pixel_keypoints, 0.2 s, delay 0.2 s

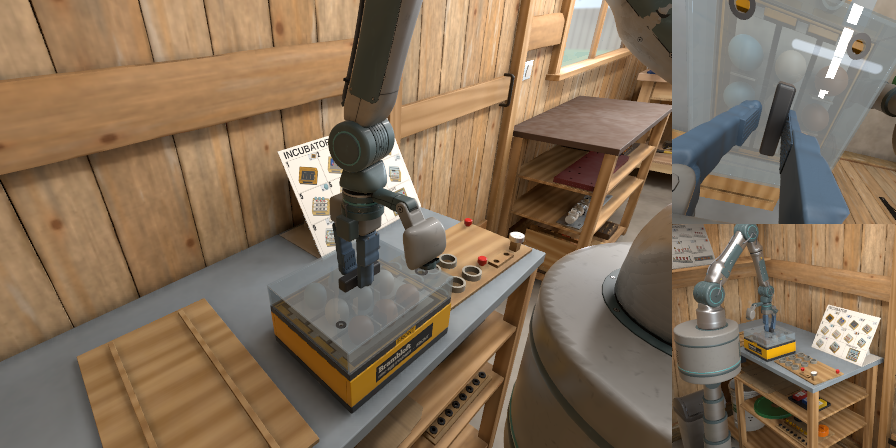R 50 95 696, 4 87 49, 66 34 -67, 27. Base. Camera 1420, -5 -87 -49

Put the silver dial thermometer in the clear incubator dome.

R527480492 B500500500
